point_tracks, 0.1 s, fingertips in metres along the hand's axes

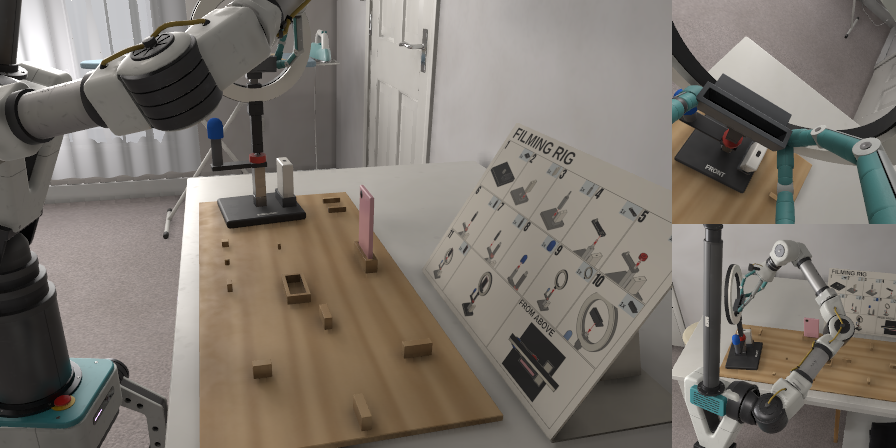R -119 -322 1126, -20 47 86, 94 -16 31, 50, tips 0 -84 200, 3 4 199, -4 4 199. Base. Camera 476, 0 -92 -39
0: (281.8, 12.8, 1.023)
1: (257.3, 61.7, 1.116)
2: (291.6, 59.1, 1.137)
3 thumb: (0.000, -0.084, 0.200)
4 index: (0.003, 0.004, 0.199)
5 middle: (-0.004, 0.004, 0.199)
base: (0.000, 0.000, 0.000)

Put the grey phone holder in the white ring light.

0: (281.9, 14.1, 1.024)
1: (251.7, 63.3, 1.114)
2: (297.0, 59.8, 1.142)
3 thumb: (0.000, -0.053, 0.204)
4 index: (-0.033, -0.019, 0.177)
5 middle: (0.031, -0.018, 0.177)
